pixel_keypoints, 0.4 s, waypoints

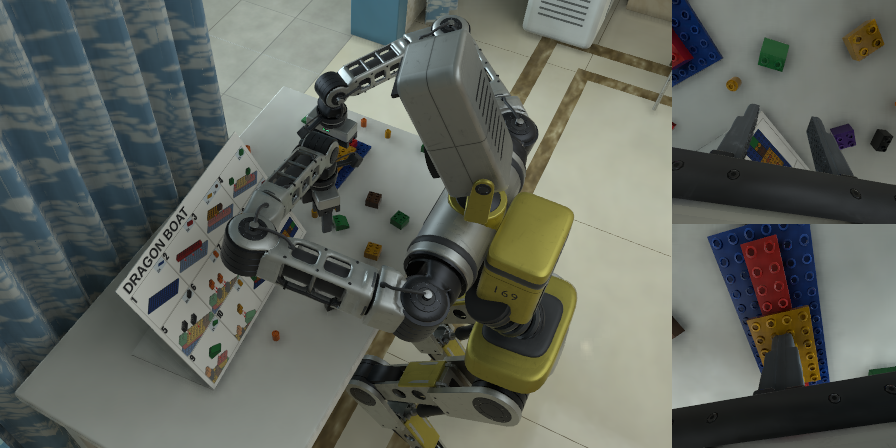R -11 -165 1679, -1 61 79, -85 -43 32, 0. L -30 -16 1520, 1 61 79, 33 74 -58, 53. Base. Camera 1274, 0 -61 -79

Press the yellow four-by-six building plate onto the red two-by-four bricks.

R494344501499401500490394502 L483433501489506501479469501 B500500500
